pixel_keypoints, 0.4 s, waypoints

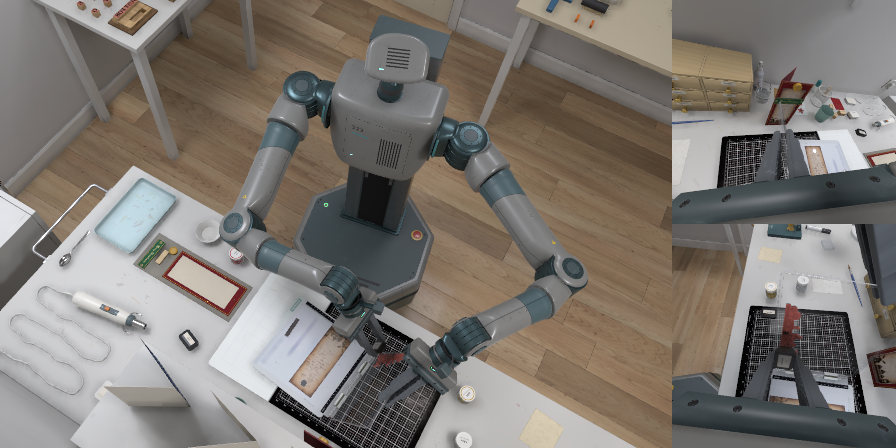R 104 316 1559, 37 67 64, -58 70 -40, 35. L 119 412 1409, -67 64 37, -72 -68 -14, 10. Base. Camera 1676, 4 -47 -88

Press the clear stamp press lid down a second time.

R525641499545670497535691500 L585717500545753500552762500 B500500500
